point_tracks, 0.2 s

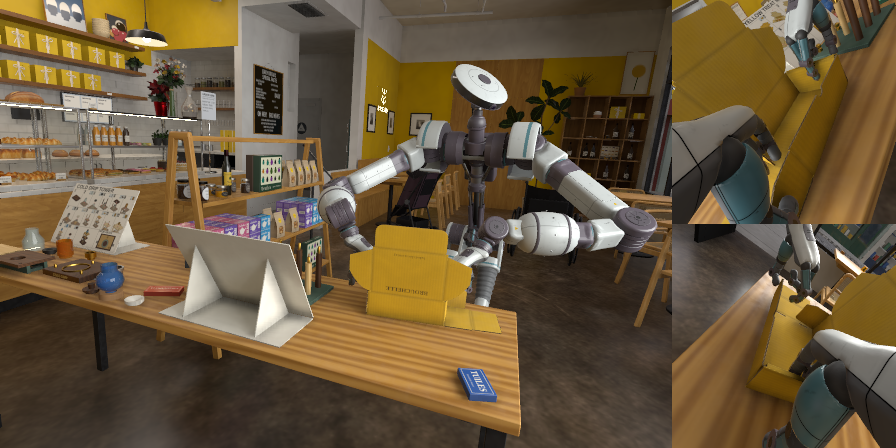R 96 201 1330, -13 97 22, 88 22 -43, 47, tips 22 12 153, 22 104 154, 8 54 93. L 385 233 1295, -13 99 11, 83 5 55, 34, tips 23 -21 138, 23 -95 140, 9 -54 92. Base. Camera 530, 4 -98 -21
0: (369.1, 248.9, 1.304)
1: (354.8, 280.3, 1.345)
2: (372.8, 285.9, 1.316)
3: (0.022, 0.012, 0.153)
4: (0.022, 0.104, 0.154)
5: (0.008, 0.054, 0.093)
10: (458.8, 258.6, 1.282)
11: (458.4, 294.1, 1.310)
12: (447.3, 295.0, 1.280)
13: (0.023, -0.021, 0.138)
14: (0.023, -0.095, 0.140)
15: (0.009, -0.054, 0.092)
base: (0.000, 0.000, 0.000)

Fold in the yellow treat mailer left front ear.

0: (369.5, 256.9, 1.305)
1: (353.8, 286.3, 1.352)
2: (371.7, 293.2, 1.324)
3: (0.021, 0.011, 0.153)
4: (0.022, 0.102, 0.154)
5: (0.009, 0.057, 0.097)
10: (458.0, 261.9, 1.252)
11: (458.6, 298.2, 1.279)
12: (445.0, 298.5, 1.257)
13: (0.023, -0.020, 0.139)
14: (0.023, -0.096, 0.140)
15: (0.009, -0.054, 0.093)
